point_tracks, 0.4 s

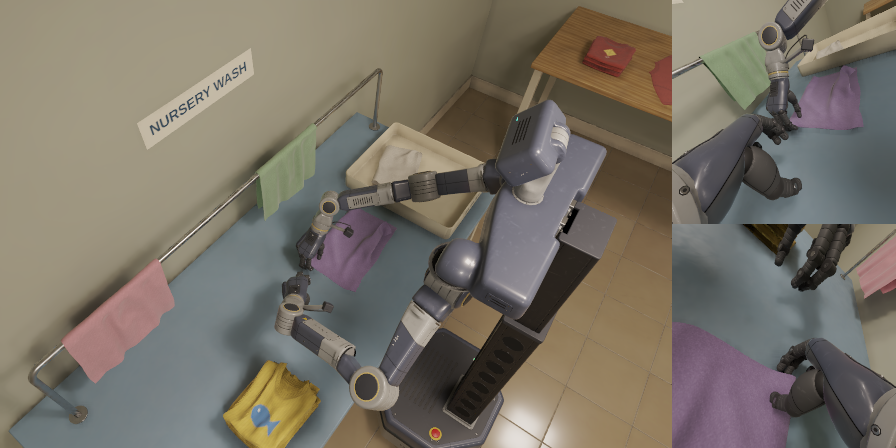R -75 129 1669, 3 55 83, -65 64 -40, 32, tips 15 23 125, 24 70 125, 6 70 125, -10 41 65, -22 39 60. L -92 219 1504, 13 37 92, 8 92 -38, 62, tips 15 -8 124, 24 -85 125, 6 -86 125, -10 -40 66, -21 -39 59. Base. Camera 2218, 3 -61 -79
0: (310.6, 242.5, 1.569)
1: (318.2, 255.5, 1.679)
2: (308.0, 265.8, 1.658)
3: (0.015, 0.023, 0.125)
4: (0.024, 0.070, 0.125)
5: (0.006, 0.070, 0.125)
6: (-0.010, 0.041, 0.065)
7: (-0.022, 0.039, 0.060)
10: (297.6, 283.8, 1.394)
11: (306.1, 306.7, 1.489)
12: (304.4, 281.0, 1.520)
13: (0.015, -0.008, 0.124)
14: (0.024, -0.085, 0.125)
15: (0.006, -0.086, 0.125)
16: (-0.010, -0.040, 0.066)
17: (-0.021, -0.039, 0.059)
base: (0.000, 0.000, 0.000)

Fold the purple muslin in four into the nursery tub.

0: (310.6, 242.5, 1.569)
1: (316.6, 257.1, 1.676)
2: (309.6, 264.1, 1.661)
3: (0.015, 0.032, 0.125)
4: (0.024, 0.062, 0.126)
5: (0.006, 0.062, 0.125)
7: (-0.021, 0.039, 0.060)
10: (297.5, 283.8, 1.394)
11: (306.0, 306.8, 1.489)
12: (304.4, 280.9, 1.520)
17: (-0.021, -0.040, 0.059)
